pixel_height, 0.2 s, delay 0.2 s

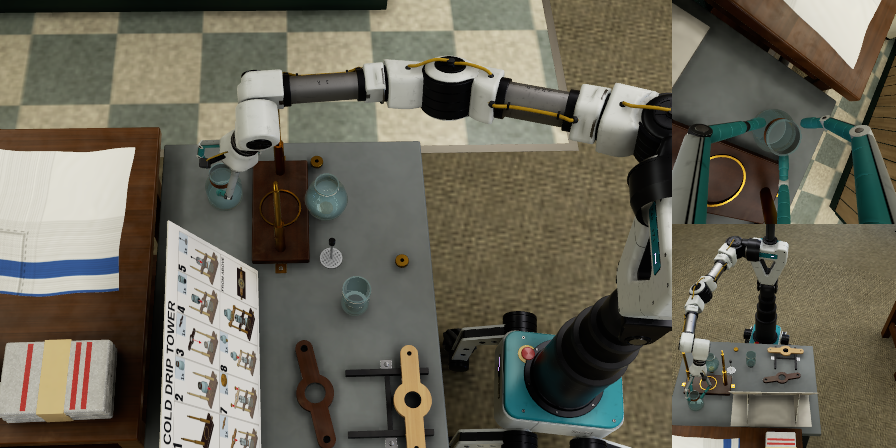R -204 1517 855, -34 93 17, -1 -18 98, 59, tips 0 -37 199, 30 17 199, -30 17 199. Camera 1614, 3 90 44, 100 -3 0

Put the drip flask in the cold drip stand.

R221175090499512497513t500495501i506504501m494504501
